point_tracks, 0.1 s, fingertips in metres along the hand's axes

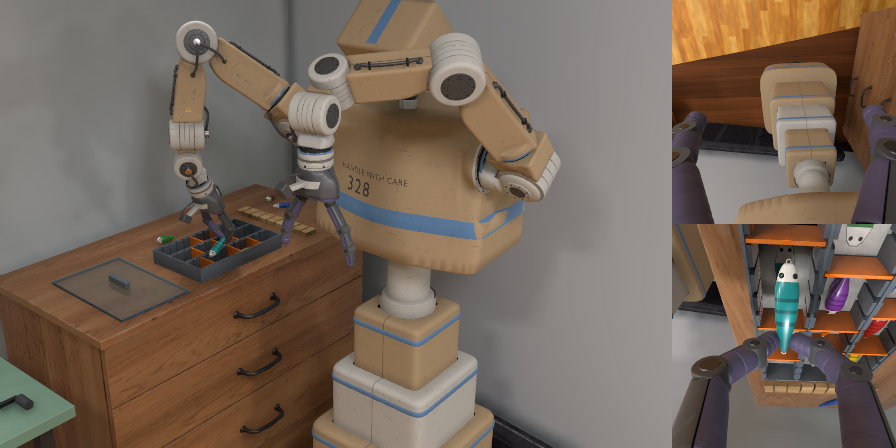R -274 29 1982, 26 73 63, -76 -24 60, 6, tips 0 -11 147, 0 11 147. L -32 40 1385, 1 93 38, -77 -24 60, 126, tips 0 75 146, 0 -74 147. Base. Camera 856, 0 -93 -38
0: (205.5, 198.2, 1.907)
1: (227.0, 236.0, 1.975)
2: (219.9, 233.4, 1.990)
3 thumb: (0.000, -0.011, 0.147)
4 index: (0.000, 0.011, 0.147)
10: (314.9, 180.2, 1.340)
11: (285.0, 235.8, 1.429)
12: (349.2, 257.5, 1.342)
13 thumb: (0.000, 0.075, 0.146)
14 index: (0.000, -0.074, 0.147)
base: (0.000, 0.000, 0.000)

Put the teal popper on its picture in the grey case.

0: (206.6, 205.3, 1.914)
1: (226.8, 242.6, 1.984)
2: (221.1, 240.6, 1.995)
3 thumb: (0.000, -0.006, 0.145)
4 index: (0.000, 0.005, 0.145)
10: (314.9, 180.4, 1.340)
11: (285.0, 236.0, 1.429)
12: (349.2, 257.7, 1.342)
